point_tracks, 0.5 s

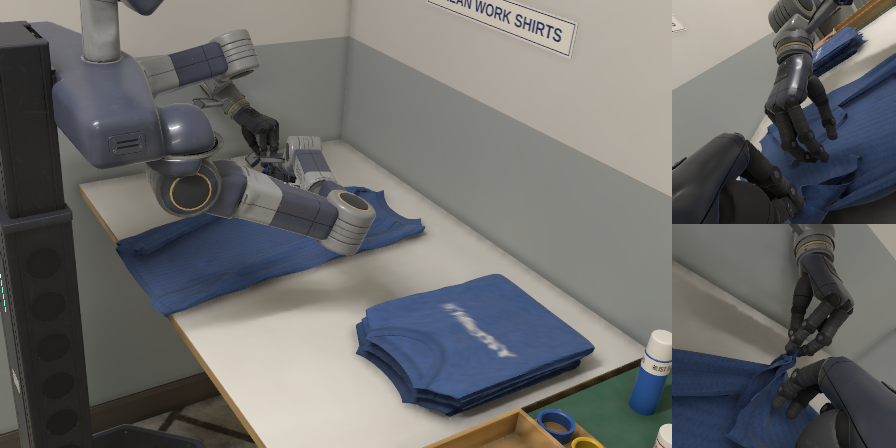R -131 -76 1892, -13 73 68, -21 -69 70, 37, tips 16 20 123, 26 72 126, 5 72 126, -10 40 65, -22 39 57. L -171 -152 1966, 24 94 25, -77 2 64, 0, tips 15 -46 124, 24 -46 124, 6 -49 126, -10 -43 56, -22 -42 51. Base. Camera 1692, 7 -88 -47
0: (283.3, 150.2, 1.811)
1: (281.0, 198.6, 1.872)
2: (277.1, 182.6, 1.912)
3: (0.016, 0.020, 0.123)
4: (0.026, 0.072, 0.126)
5: (0.005, 0.072, 0.126)
6: (-0.010, 0.040, 0.065)
7: (-0.022, 0.039, 0.057)
10: (251.7, 112.5, 1.936)
11: (261.8, 160.8, 1.973)
12: (267.6, 160.2, 1.960)
13: (0.015, -0.046, 0.124)
14: (0.024, -0.046, 0.124)
15: (0.006, -0.049, 0.126)
16: (-0.010, -0.043, 0.056)
17: (-0.022, -0.042, 0.051)
base: (0.000, 0.000, 0.000)

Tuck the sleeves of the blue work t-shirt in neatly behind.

0: (280.1, 150.2, 1.829)
1: (279.3, 201.4, 1.874)
2: (275.1, 187.5, 1.921)
3: (0.015, 0.019, 0.124)
4: (0.024, 0.074, 0.126)
5: (0.005, 0.074, 0.126)
6: (-0.010, 0.040, 0.066)
7: (-0.021, 0.039, 0.060)
10: (251.7, 112.5, 1.936)
11: (261.8, 160.7, 1.973)
12: (267.6, 160.1, 1.960)
13: (0.020, -0.081, 0.103)
14: (0.018, -0.030, 0.116)
15: (0.004, -0.029, 0.113)
17: (-0.021, -0.041, 0.052)
